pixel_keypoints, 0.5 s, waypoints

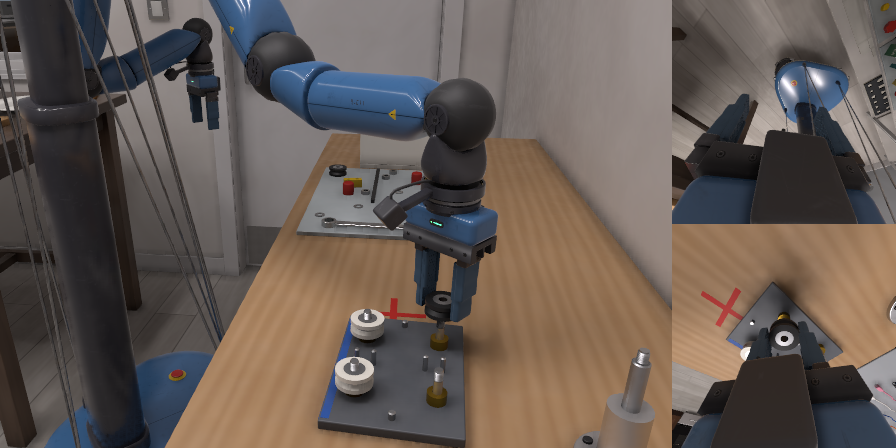R 128 92 691, 0 92 39, 69 28 -67, 40. L -350 -275 1544, 0 92 38, 58 31 -75, 94. Base. Camera 427, 0 -92 -38

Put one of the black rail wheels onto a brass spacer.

R613482504599615485612626523 B500500500
